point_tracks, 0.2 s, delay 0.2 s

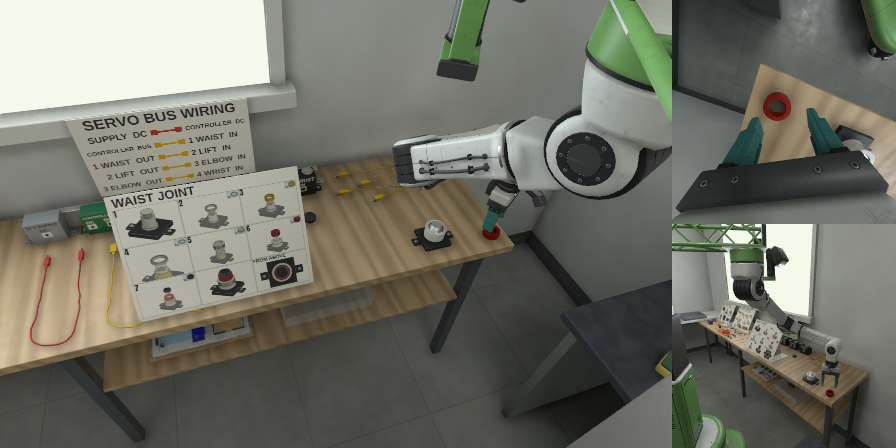R 438 -13 1176, -4 70 72, -63 54 -56, 62. Base. Camera 895, 4 -69 -72
0: (507.2, 185.4, 1.091)
1: (499.0, 210.6, 1.199)
2: (486.6, 226.3, 1.153)
base: (0.000, 0.000, 0.000)

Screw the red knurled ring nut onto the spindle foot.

0: (509.8, 187.7, 1.095)
1: (500.6, 211.7, 1.206)
2: (489.7, 228.4, 1.159)
